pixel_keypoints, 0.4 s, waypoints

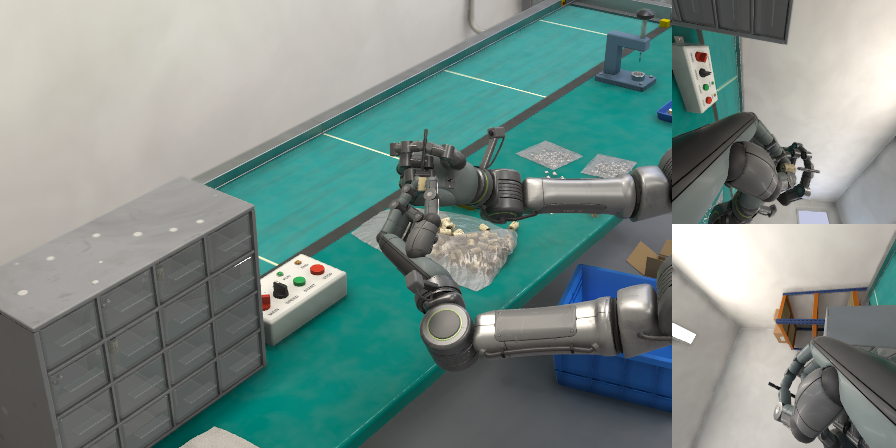R 130 -113 1551, -15 -19 -97, -98 -6 16, 0, tips 21 48 128, 23 64 130, 8 54 75, -12 51 67, -26 50 61. L 130 -55 1559, 31 -91 28, 73 4 -68, 0, tips 19 -43 148, 19 -68 149, 8 -54 74, -12 -52 66, -26 -50 60. Camera 1050, -3 -87 -50

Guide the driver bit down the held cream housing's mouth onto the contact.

R591427500593402500580402500t503518489i504481486m500500500r500500500l500500500 L563554500590444501581443499t502484495i503517494m500500500r500500500l500500500
